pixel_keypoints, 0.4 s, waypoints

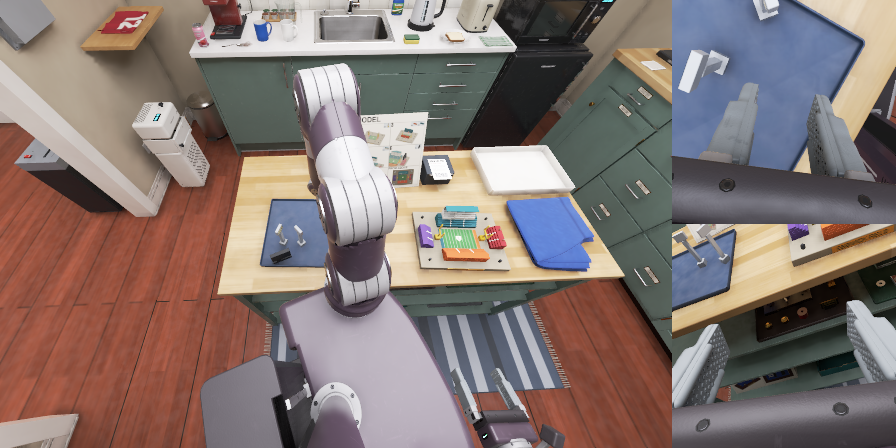R 325 349 571, -7 -59 81, 98 11 17, 94. L 22 1 817, 25 47 85, 26 81 -53, 41. Base. Head 67 60. Camera 862, 1 -51 -86

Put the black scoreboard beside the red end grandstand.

R673826500617724500661725500 L447487475463523485459504477 B500500500 E499500
